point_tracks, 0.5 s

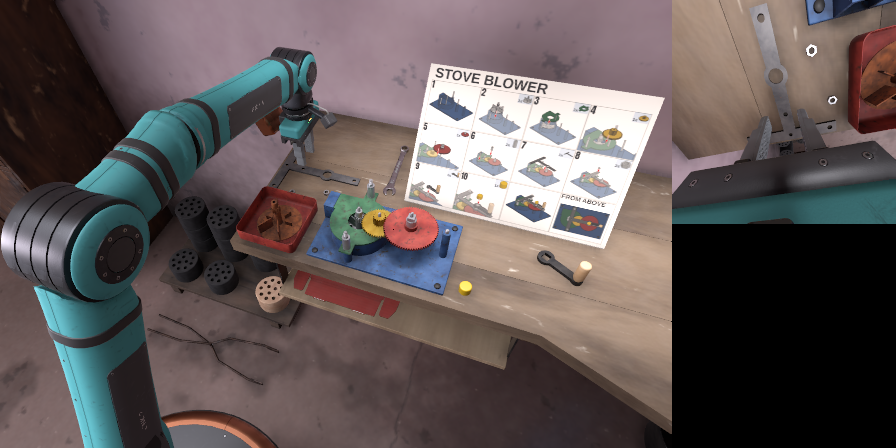R -73 -168 1079, 7 63 77, -38 73 -56, 38. Camera 1583, -7 -63 -77
0: (298.0, 112.0, 0.986)
1: (309.6, 145.4, 1.095)
2: (299.6, 160.8, 1.063)

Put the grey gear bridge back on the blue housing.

0: (299.8, 123.8, 1.012)
1: (311.0, 155.2, 1.121)
2: (301.3, 170.6, 1.089)
